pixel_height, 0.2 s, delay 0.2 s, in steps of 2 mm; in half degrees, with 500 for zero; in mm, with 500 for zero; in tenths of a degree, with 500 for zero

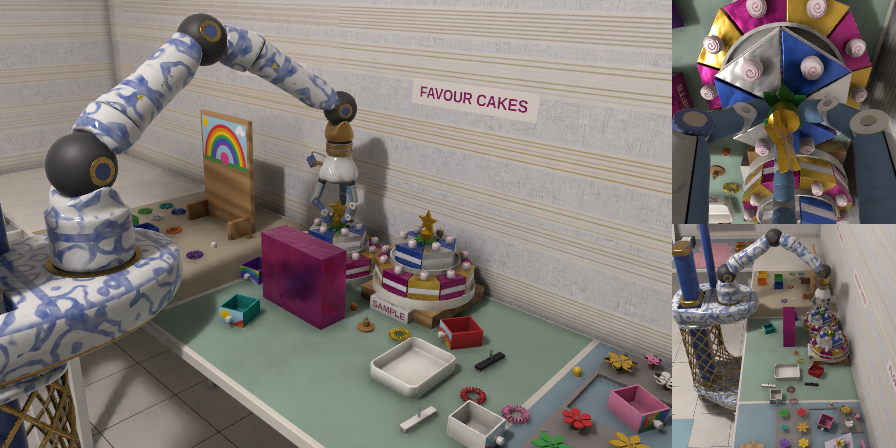R 14 479 1292, 0 100 0, 96 0 27, 29, tips 0 -23 145, 19 11 145, -19 11 144. Base. Camera 1391, 1 36 93, 100 -2 0

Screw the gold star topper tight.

R337215456500393500498t500500500i500500500m502500500 B500500500
